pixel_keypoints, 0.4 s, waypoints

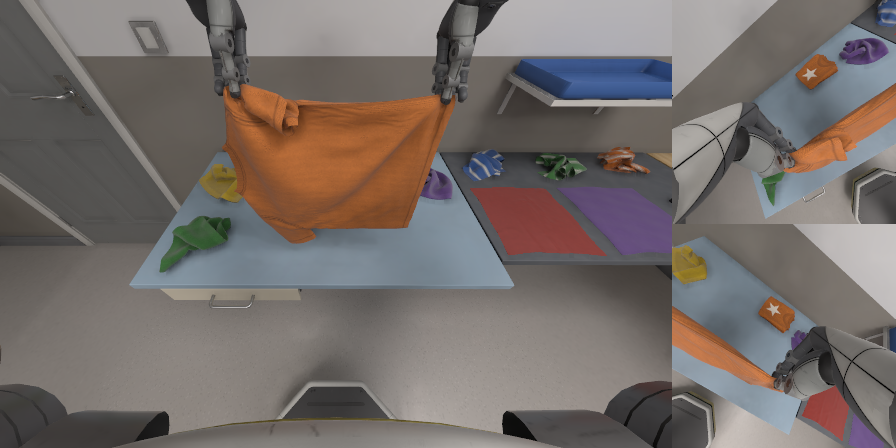R 179 -210 363, 0 88 47, 0 -47 88, 0, tips 18 46 134, 26 56 136, 5 54 135, -11 51 131. L -159 -217 356, -1 88 47, 0 47 -88, 0, tips 17 -43 135, 27 -55 136, 4 -53 135, -11 -51 132. Base. Head 0 48. Camera 1340, 0 -67 -75

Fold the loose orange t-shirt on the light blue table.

R630156492612306490607307491t506539478i492474486m500488493r500500500 L378143492396295490401297491t506458476i491525487m501511494r500499500 B500500500
